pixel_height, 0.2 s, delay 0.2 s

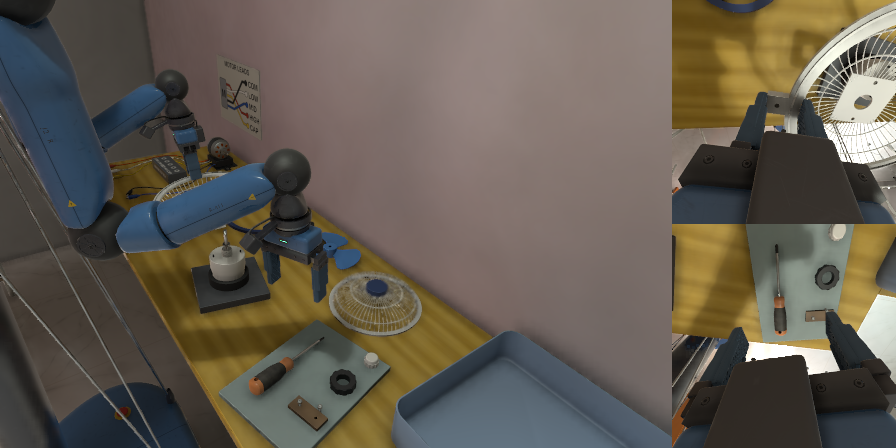R -48 502 644, 7 100 0, 85 -6 -53, 94. L -353 477 1075, 12 99 2, 44 -4 -90, 39. Base. Camera 718, 3 50 87, 100 -5 0

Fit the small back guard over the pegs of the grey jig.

R296283216 L211185227494506505490 B500500500
